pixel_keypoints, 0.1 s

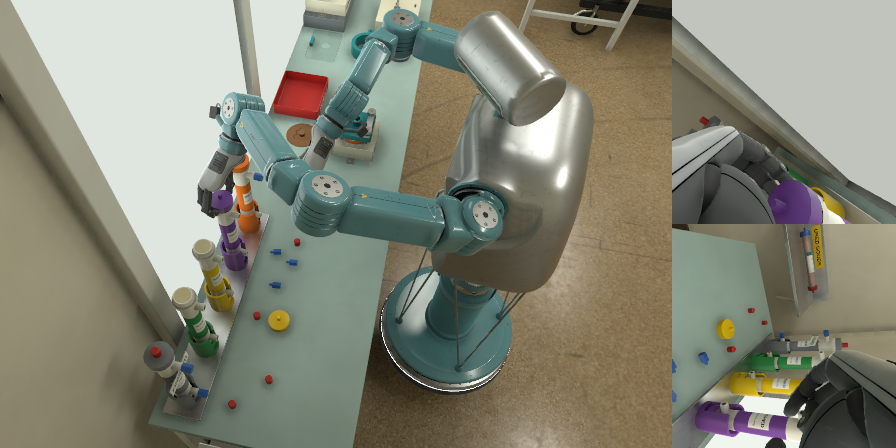R -99 -113 1266, -63 35 69, -16 82 -56, 14, tips 18 27 107, 17 67 107, 6 44 74. L -259 -55 1193, -3 55 83, 52 -70 48, 45, tips 15 -17 124, 21 -76 125, 4 -77 125. Base. Camera 1254, 3 -55 -83

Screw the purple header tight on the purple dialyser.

R489395500459418501456438498t500500500i500499500m500500500 L375411500392452496377473503t502476495i499515497m501510498 B500500500
